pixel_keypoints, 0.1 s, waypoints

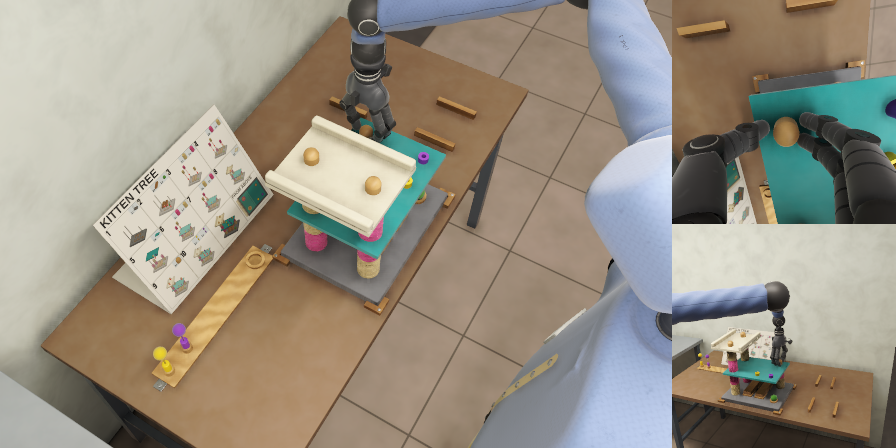R 74 -232 1714, 2 57 82, 74 55 -39, 37, tips 0 -31 176, 15 29 178, -15 29 178. Base. Camera 1501, -1 -56 -83

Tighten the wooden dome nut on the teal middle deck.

R529305498518354495538361502t500500500i500500499m500500500 B500500500
